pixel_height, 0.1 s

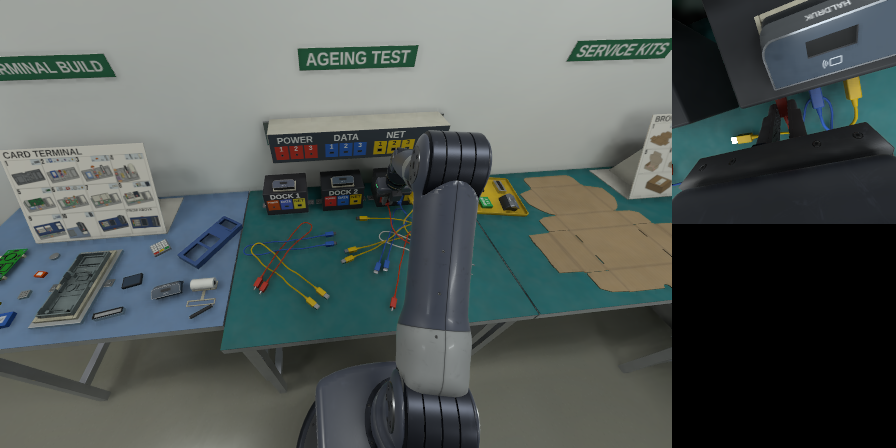R 182 605 677, -3 94 33, 99 0 11, 13. Base. Head -6 47. Camera 654, 0 73 68, 100 0 0

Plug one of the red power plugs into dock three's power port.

R386199049502500500510 B500500500
